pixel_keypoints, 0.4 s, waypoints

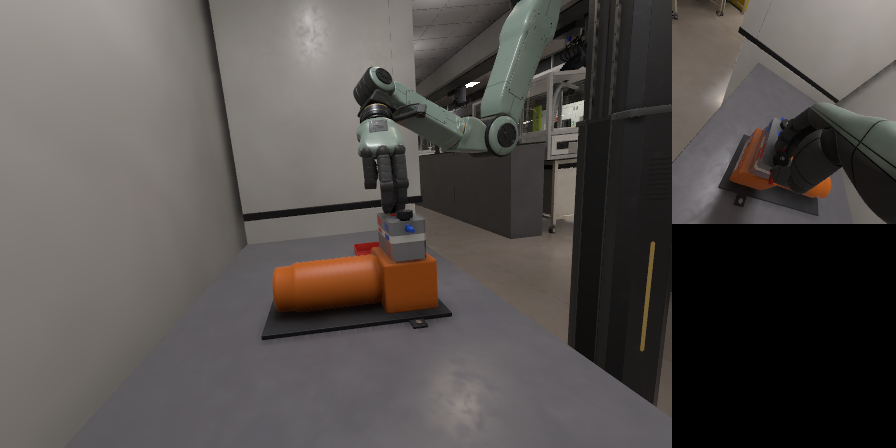R 106 -41 570, 9 98 19, -13 20 -97, 23, tips 18 35 148, 32 76 149, 8 77 149, -13 51 68. Camera 260, -10 -98 -19

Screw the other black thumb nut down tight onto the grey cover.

R550368500550465494560467505t501503501i499497501m500500500r500497512
